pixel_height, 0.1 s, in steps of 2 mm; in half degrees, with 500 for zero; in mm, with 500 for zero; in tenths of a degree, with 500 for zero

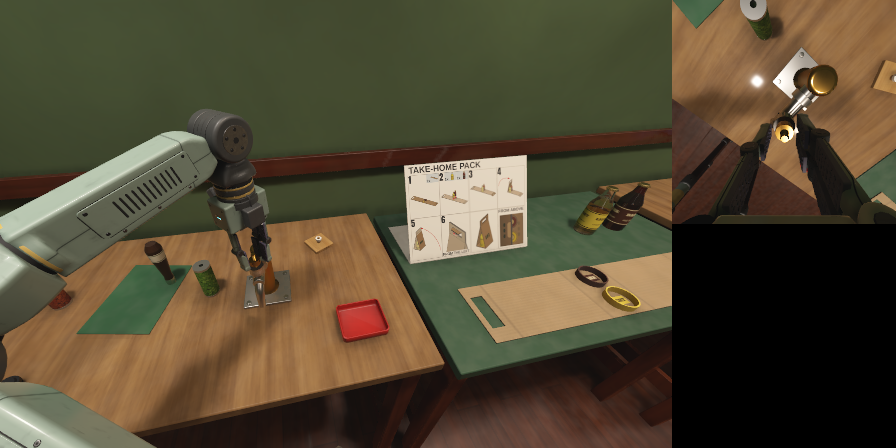R -170 369 385, 0 100 0, 61 0 80, 31. Base. Camera 1363, 0 60 80, 100 0 0

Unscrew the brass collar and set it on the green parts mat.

R252256497500557500500 B500500500
